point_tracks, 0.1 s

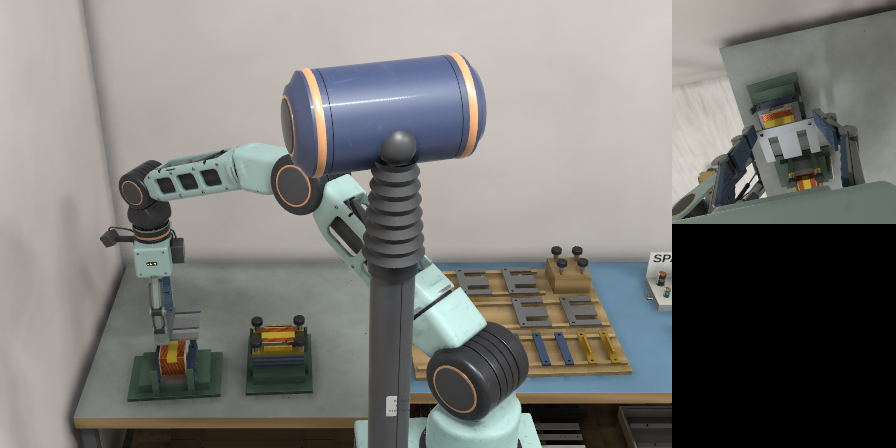R -315 174 1724, 2 86 51, -7 -51 86, 96. Base. Camera 1170, -1 -85 -52
0: (155.6, 263.2, 1.663)
1: (160.5, 337.4, 1.675)
2: (165.8, 299.6, 1.774)
base: (0.000, 0.000, 0.000)

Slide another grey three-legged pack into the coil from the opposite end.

0: (124.6, 272.7, 1.656)
1: (129.5, 345.4, 1.672)
2: (135.9, 310.0, 1.763)
